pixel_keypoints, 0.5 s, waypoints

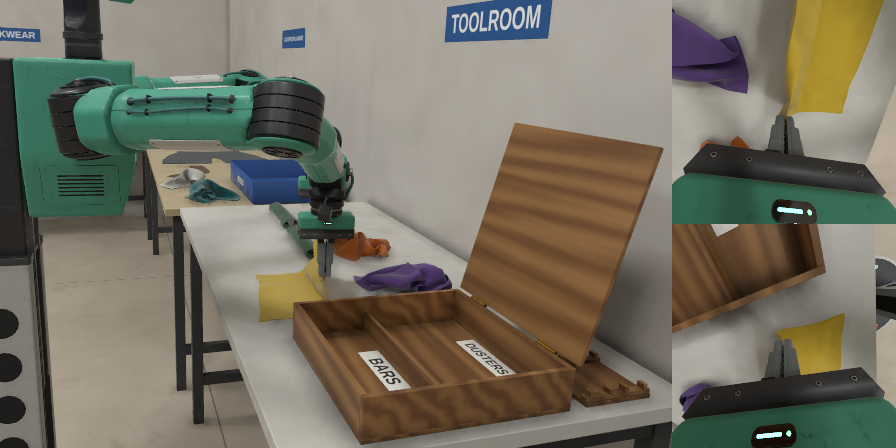R -24 96 1332, -3 97 25, -99 0 -16, 2. L -39 4 1592, -3 97 23, -99 -1 -12, 2. Base. Camera 1378, 4 -97 -24

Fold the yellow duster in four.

R472497500475580499467581500 L465446503460517503466517503 B500500500
